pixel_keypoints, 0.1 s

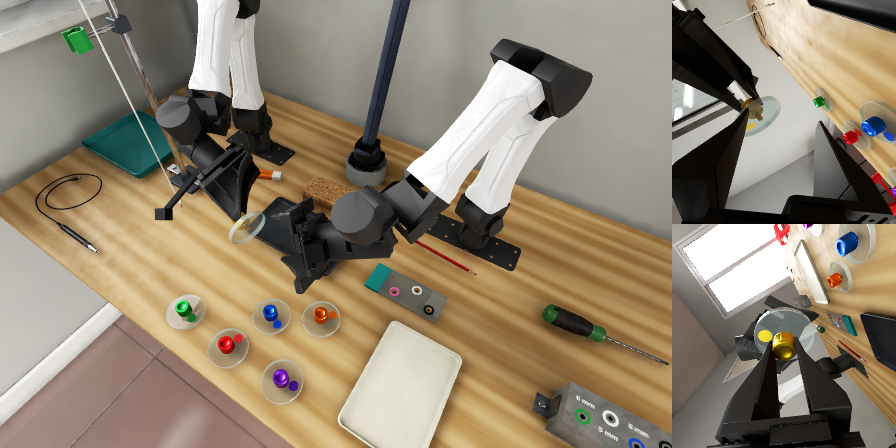R -170 -9 617, 71 64 -30, 7 36 93, 24. L -92 23 625, -93 8 35, 17 96 24, 74. Camera 634, -1 -64 -77

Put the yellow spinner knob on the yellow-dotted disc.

R367433494412475499414494476 L517536468454552488444489440
